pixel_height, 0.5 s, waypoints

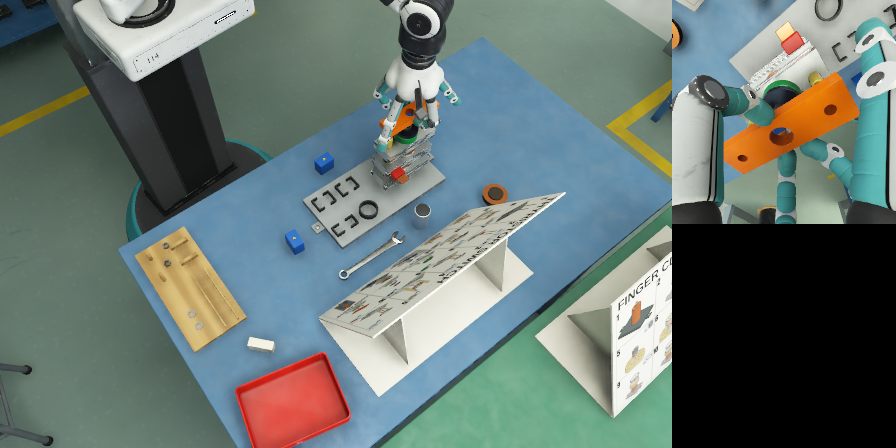R 141 812 703, 0 100 1, -59 -1 80, 34, tips 0 -27 133, 91 -30 145, 12 21 133, -12 21 132, -100 -32 140. Base. Camera 1025, 0 87 49, 100 0 0

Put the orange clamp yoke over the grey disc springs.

R406118202500500500485t500518486i500501500m501483490r499484492l500500500 B500500500
